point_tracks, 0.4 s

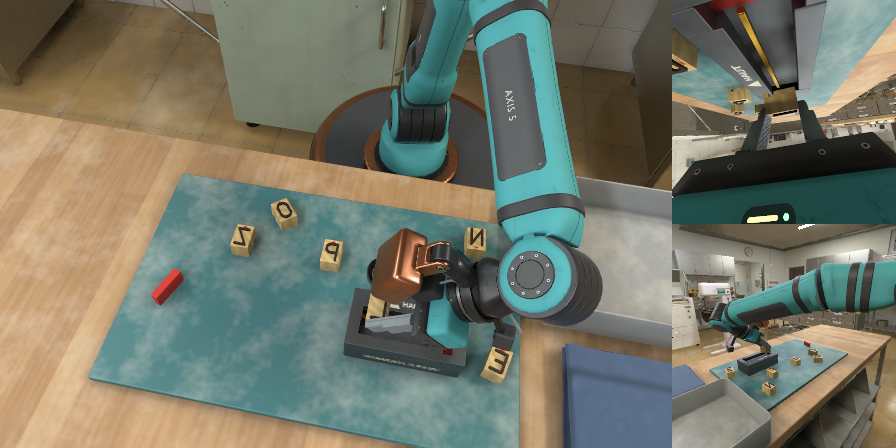R 58 108 711, -73 22 65, -20 84 -51, 39. Camera 745, 1 -57 -82
0: (460.5, 294.1, 0.633)
1: (383.0, 286.1, 0.726)
2: (375.7, 327.4, 0.696)

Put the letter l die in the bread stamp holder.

0: (457.5, 295.1, 0.635)
1: (380.0, 290.3, 0.726)
2: (373.8, 324.6, 0.701)
